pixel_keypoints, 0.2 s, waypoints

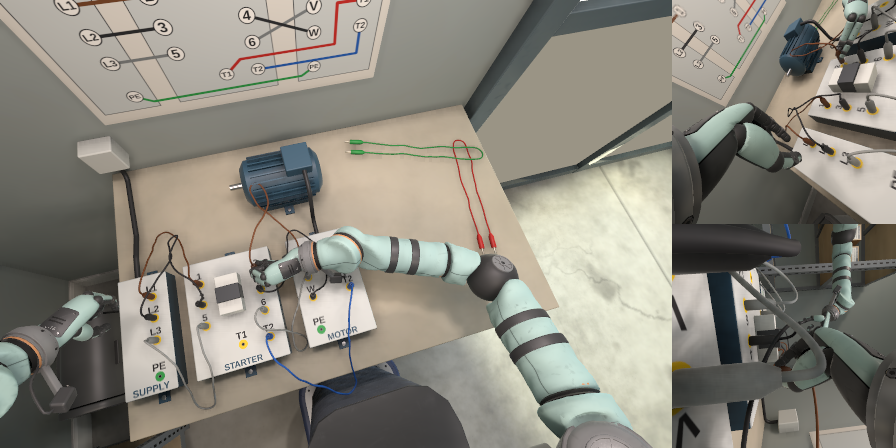R -168 94 689, -74 -5 67, -62 44 -65, 0, tips 5 32 103, 14 49 106, 6 38 53. L -390 160 559, -6 33 94, -23 92 -33, 10, tips 13 -23 104, 13 -55 106, 6 -37 62. Base. Camera 781, 6 -33 -94

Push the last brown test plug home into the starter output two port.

R457579503425561505416570499t506513496i502487495m500500500 L223629500271648501277625498t500500500i500500500m500500500
